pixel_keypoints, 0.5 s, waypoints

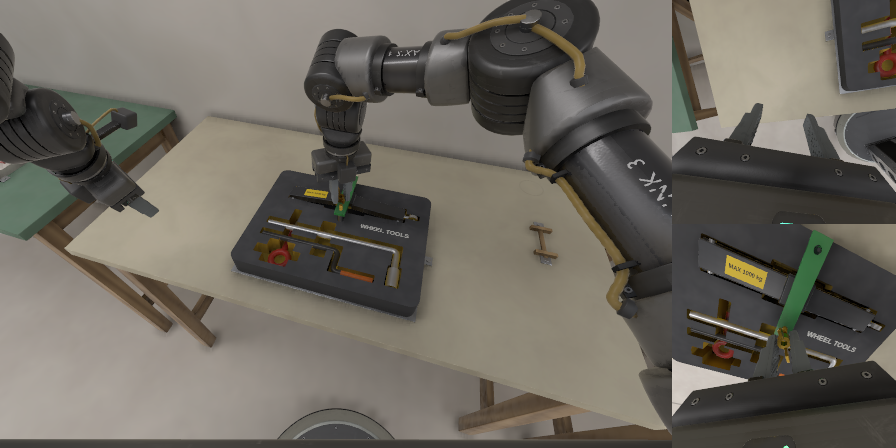R 11 -63 649, 0 64 77, 95 -23 19, 17. L -360 -46 526, -6 31 95, 74 65 -16, 58. Base. Head 0 50. Camera 596, 0 -64 -77

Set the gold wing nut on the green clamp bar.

R505397513500462514508459509 L255412499 B500500500
